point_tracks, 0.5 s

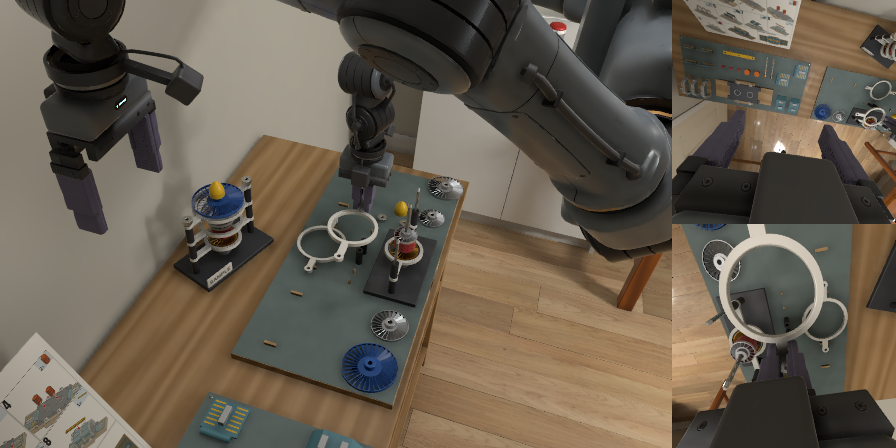R 54 -41 1266, -4 73 68, -95 -24 21, 12. L -221 -37 646, -3 73 68, 32 -64 70, 94. Base. Camera 1042, 3 -73 -68
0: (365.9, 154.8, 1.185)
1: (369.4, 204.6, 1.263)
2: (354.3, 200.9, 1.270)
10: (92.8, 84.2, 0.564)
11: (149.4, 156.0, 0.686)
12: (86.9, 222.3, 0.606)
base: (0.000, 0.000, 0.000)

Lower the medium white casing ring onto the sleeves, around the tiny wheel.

0: (415.3, 130.9, 1.217)
1: (413.5, 180.2, 1.297)
2: (404.1, 178.0, 1.301)
10: (92.9, 84.1, 0.564)
11: (149.4, 156.1, 0.686)
12: (86.8, 222.2, 0.606)
